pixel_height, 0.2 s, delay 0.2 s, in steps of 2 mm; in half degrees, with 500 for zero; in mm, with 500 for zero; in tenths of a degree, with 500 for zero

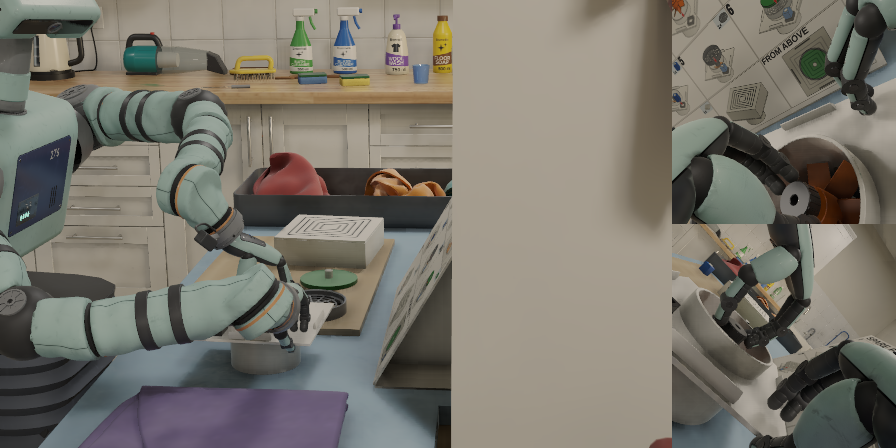R -69 527 1426, 14 87 47, 25 -50 83, 22, tips 13 22 105, 18 56 105, 3 57 105. L -113 515 1514, 0 100 -1, -93 0 -36, 28, tips 13 -19 105, 18 -59 105, 3 -60 105. Base. Camera 1400, -1 25 97, 100 2 0

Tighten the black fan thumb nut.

R292334436500500500499t501501500i500500500m500500500 L264306442501501500479t500494500i500505500m500505500 B500500500
